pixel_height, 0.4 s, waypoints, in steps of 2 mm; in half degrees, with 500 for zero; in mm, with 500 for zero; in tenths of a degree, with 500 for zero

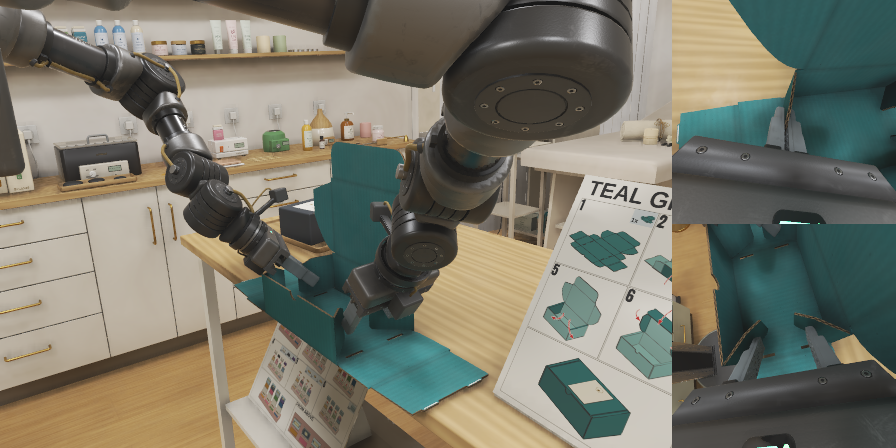R 31 334 688, -28 77 57, 86 -7 51, 59. L -63 348 882, 71 68 17, 23 0 -97, 2. Base. Camera 1271, -1 28 96, 100 5 0

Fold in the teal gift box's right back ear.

R361310469494501496539 L310279459502500499498 B500500500
